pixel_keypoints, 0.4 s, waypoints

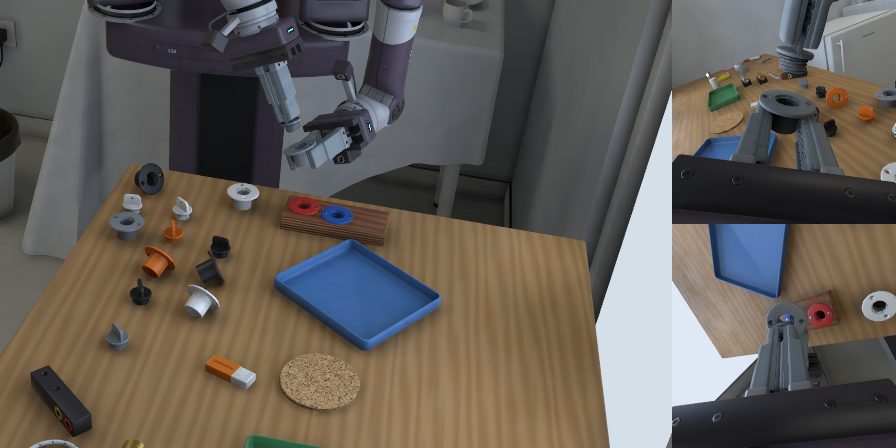R -70 -161 1376, 31 89 33, -86 12 50, 3. L -45 -96 1408, -52 45 -72, -80 4 60, 27. Camera 826, 11 -83 -55

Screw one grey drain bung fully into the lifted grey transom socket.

R425229505459346507448349505 L510353500463401494474399506
